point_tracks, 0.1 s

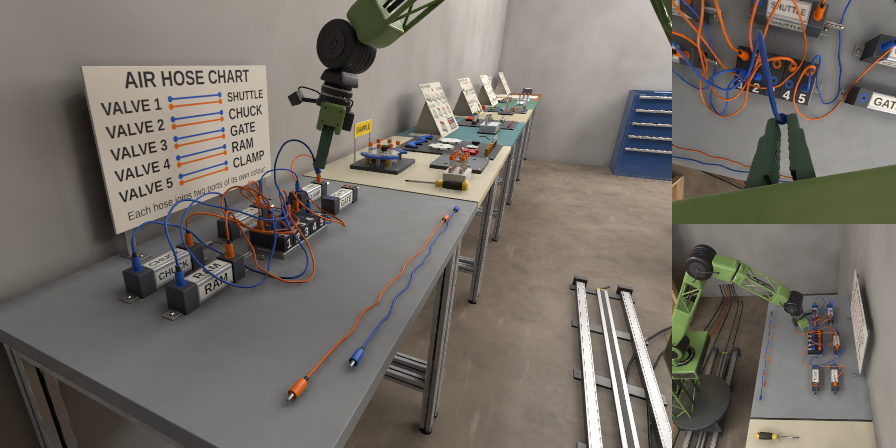R -36 -117 852, -24 90 36, 0 -37 93, 11. Base. Camera 371, 1 -93 -37
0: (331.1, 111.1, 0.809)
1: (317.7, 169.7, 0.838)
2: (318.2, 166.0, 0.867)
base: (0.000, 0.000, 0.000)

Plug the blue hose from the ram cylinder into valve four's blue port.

0: (329.3, 130.2, 0.828)
1: (308.2, 183.3, 0.863)
2: (309.4, 180.8, 0.881)
